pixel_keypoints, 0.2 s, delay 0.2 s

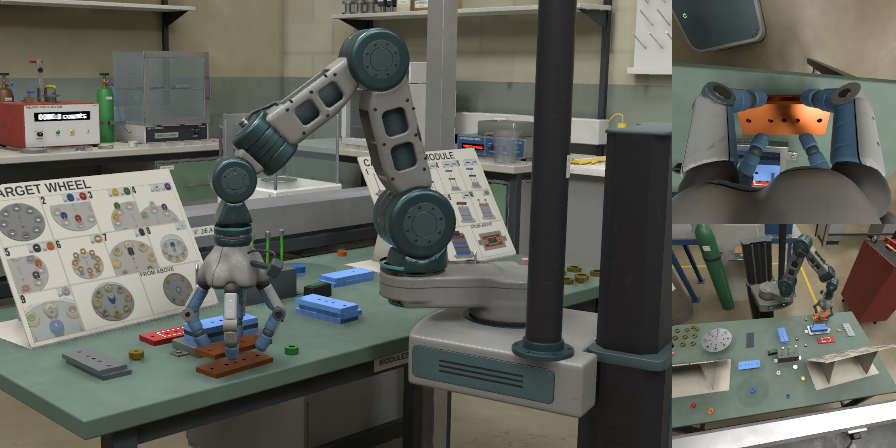R -162 187 1538, -1 99 17, -100 0 -3, 69, tips 0 -43 156, 43 0 157, 0 46 157, -46 0 157. Base. Camera 1342, 1 -99 -16

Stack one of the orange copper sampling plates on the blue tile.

R399459502424571501377570502t500518494i470502488m498466487r533502488 B500500500
